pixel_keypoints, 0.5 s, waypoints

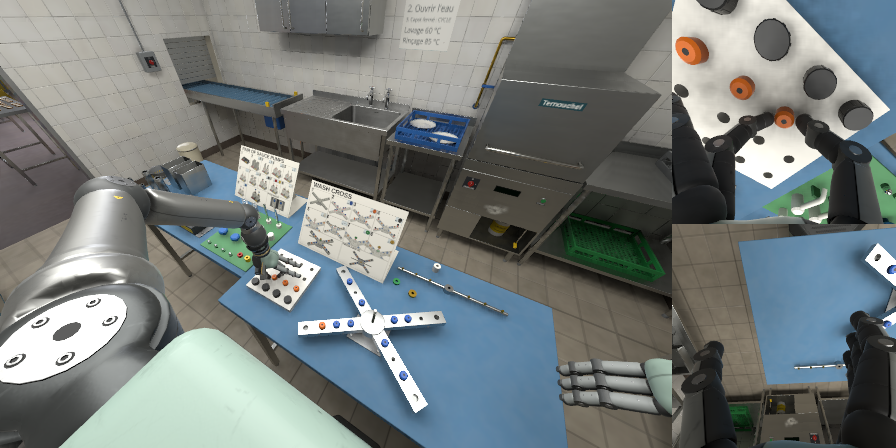R 452 291 346, 0 73 69, -86 -34 37, 126, tips 0 -75 145, 23 74 147, 0 74 147, -23 74 147. L -243 200 873, 8 72 69, -99 13 -2, 22, tips 0 22 145, 23 -100 131, 0 -18 147, -23 -101 131. Base. Head 30 43. Camera 785, 0 -73 -69

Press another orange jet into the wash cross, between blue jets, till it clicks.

R869755502855828502731735502t500500500i500500500m500500500r500500500 L428548502435576502441575501t500493498i500501501m500513496r500502501 B500500500
